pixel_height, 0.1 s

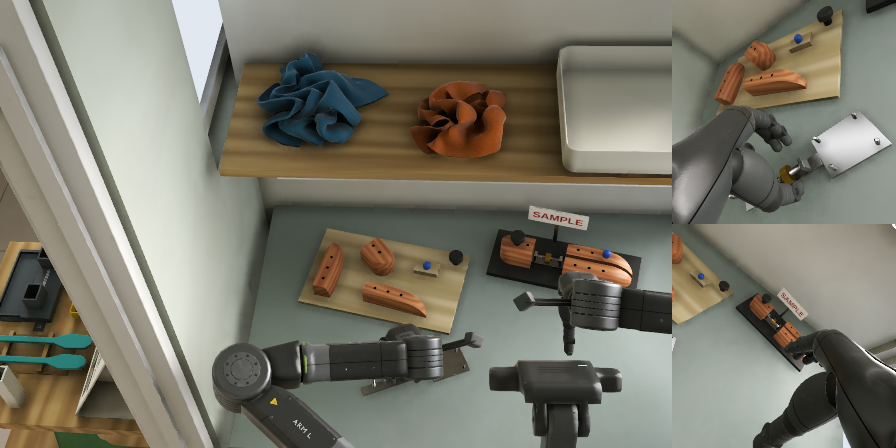R 283 1347 874, 0 100 0, 11 0 99, 96, tips 15 -12 123, 21 106 124, 4 106 125, -13 107 122, -28 104 102. L 17 1543 914, 0 100 0, 28 0 -96, 44, tips 15 -18 125, 23 -77 126, 6 -77 125, -10 -40 66, -22 -39 60. Base. Camera 1580, -6 77 63, 100 8 0

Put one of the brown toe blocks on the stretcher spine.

R567318233 L403347066500491500506t500503500i500497500m500497500r500499499l500500500 B500500500
